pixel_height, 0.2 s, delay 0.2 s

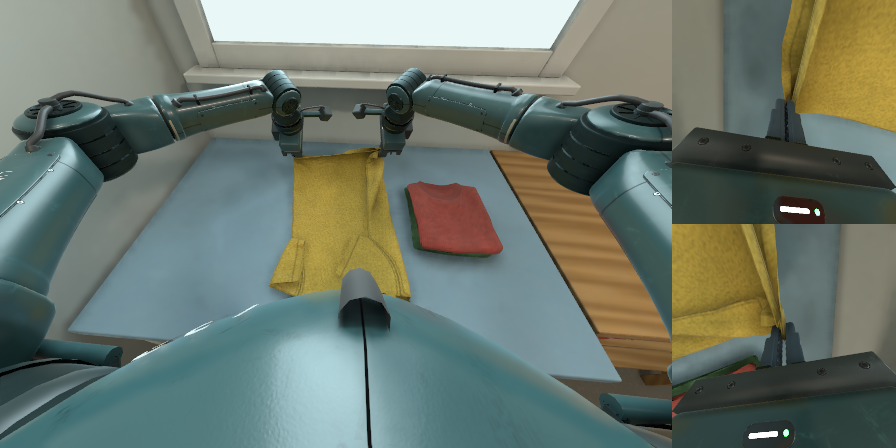R 133 371 553, -1 90 43, 0 -43 90, 7. L -107 375 553, 0 91 42, 0 42 -91, 2. Base. Head 5 52. Camera 477, 0 79 62, 100 0 0

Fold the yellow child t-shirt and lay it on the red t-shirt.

R379158062500500501501 L300159057500500500498 B500500500
